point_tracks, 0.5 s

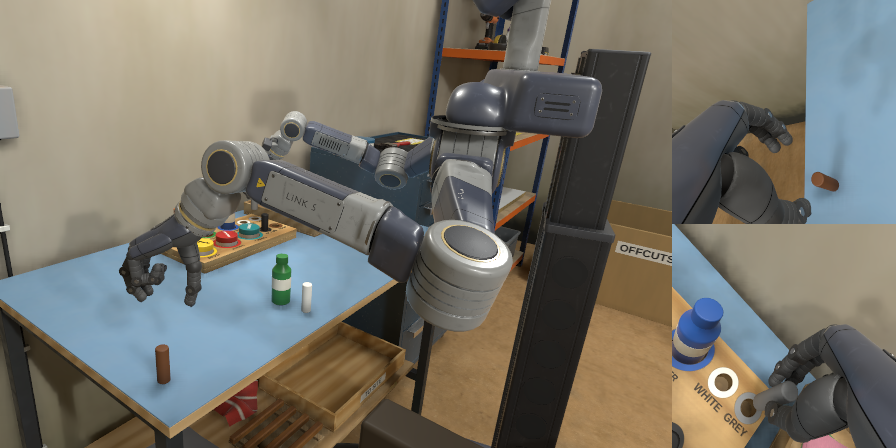R -238 -87 1390, -6 94 34, -93 -17 31, 13, tips 16 32 124, 24 59 126, 6 60 125, -10 43 56, -22 42 51. L -250 103 705, -7 94 33, 98 13 -14, 56, tips 15 -11 124, 24 -82 125, 7 -82 125, -10 -40 66, -21 -39 60. Base. Camera 501, 7 -94 -33
0: (253.3, 152.3, 1.349)
1: (258.1, 194.0, 1.384)
2: (248.2, 192.2, 1.395)
3: (0.016, 0.032, 0.124)
4: (0.024, 0.059, 0.126)
5: (0.006, 0.060, 0.125)
6: (-0.010, 0.043, 0.056)
7: (-0.022, 0.042, 0.051)
10: (162.0, 215.7, 0.665)
11: (189.8, 296.5, 0.699)
12: (142.0, 288.9, 0.710)
13: (0.015, -0.011, 0.124)
14: (0.024, -0.082, 0.125)
15: (0.007, -0.082, 0.125)
16: (-0.010, -0.040, 0.066)
17: (-0.021, -0.039, 0.060)
base: (0.000, 0.000, 0.000)

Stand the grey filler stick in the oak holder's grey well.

0: (253.3, 159.0, 1.356)
1: (256.1, 199.9, 1.393)
2: (250.1, 198.8, 1.399)
3: (0.016, 0.040, 0.122)
4: (0.023, 0.054, 0.124)
5: (0.006, 0.056, 0.123)
7: (-0.021, 0.042, 0.052)
10: (161.9, 215.7, 0.665)
11: (189.8, 296.5, 0.699)
12: (141.8, 288.9, 0.710)
13: (0.015, -0.012, 0.124)
16: (-0.010, -0.040, 0.065)
base: (0.000, 0.000, 0.001)
